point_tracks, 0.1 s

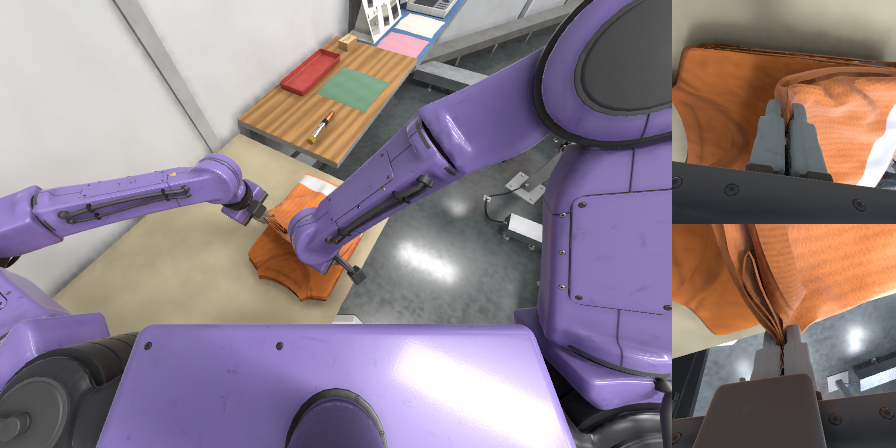R -11 83 565, 11 30 95, 51 -83 21, 7. L -203 -21 619, 11 31 95, 51 -83 21, 8. Base. Head 0 62. Camera 1500, 0 -47 -88
0: (322.8, 245.9, 0.451)
1: (327.8, 260.4, 0.562)
2: (333.3, 251.1, 0.568)
10: (239.4, 197.4, 0.506)
11: (264.5, 211.3, 0.622)
12: (258.7, 219.6, 0.616)
base: (0.000, 0.000, 0.000)
head: (0.001, 1.083)

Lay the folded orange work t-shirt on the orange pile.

0: (320.8, 252.3, 0.464)
1: (325.8, 265.9, 0.574)
2: (331.1, 257.1, 0.580)
10: (239.4, 204.8, 0.518)
11: (263.4, 217.9, 0.634)
12: (258.2, 225.2, 0.628)
head: (-0.001, 1.082)
